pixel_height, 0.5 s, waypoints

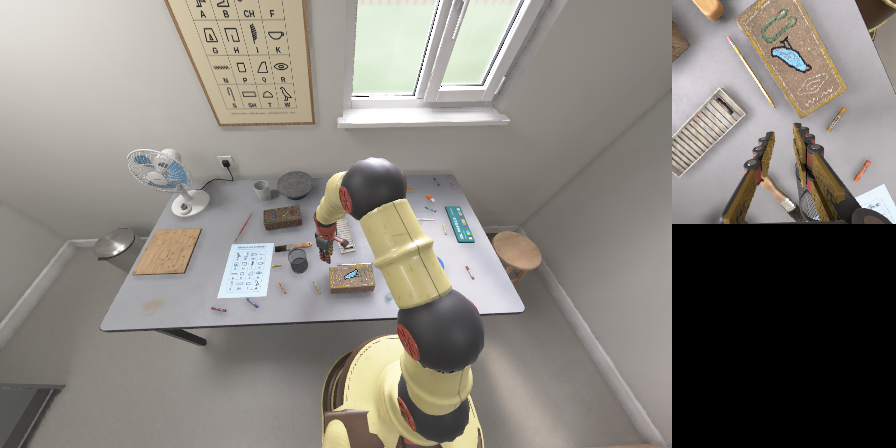R -33 887 491, 0 100 0, -45 0 -89, 29. Base. Head -3 53. Camera 992, 0 80 60, 100 0 0

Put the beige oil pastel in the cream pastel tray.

R311272079499564500500 B500500500
